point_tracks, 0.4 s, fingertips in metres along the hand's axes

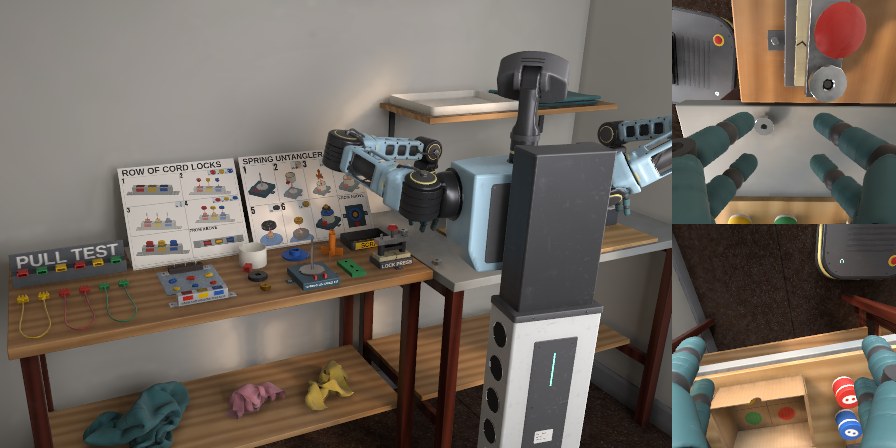R 753 -38 1845, -1 94 33, -97 7 -25, 112, tips 19 -66 131, 19 66 131, -19 66 131, -19 -66 131. L 252 -2 1913, -1 94 34, -42 -31 85, 43, tips 18 29 131, 19 -30 131, -19 -29 131, -19 29 131. Base. Camera 1540, 1 -94 -33
0: (608.3, 168.4, 1.806)
1: (621.9, 208.1, 1.861)
2: (581.4, 211.2, 1.829)
3 thumb: (0.019, -0.066, 0.131)
4 index: (0.019, 0.066, 0.131)
5 middle: (-0.019, 0.066, 0.131)
6 ring: (-0.019, -0.066, 0.131)
10: (423.4, 182.9, 1.873)
11: (415.6, 219.1, 1.940)
12: (427.0, 225.7, 1.887)
13 thumb: (0.018, 0.029, 0.131)
14 index: (0.019, -0.030, 0.131)
15 middle: (-0.019, -0.029, 0.131)
16 ring: (-0.019, 0.029, 0.131)
base: (0.000, 0.000, 0.000)

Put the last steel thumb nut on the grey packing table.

0: (608.0, 168.3, 1.806)
1: (621.6, 208.0, 1.861)
2: (581.1, 211.2, 1.829)
10: (409.5, 188.1, 1.902)
11: (401.9, 223.7, 1.969)
12: (412.8, 230.4, 1.914)
13 thumb: (0.018, 0.030, 0.131)
15 middle: (-0.019, -0.030, 0.131)
16 ring: (-0.019, 0.030, 0.131)
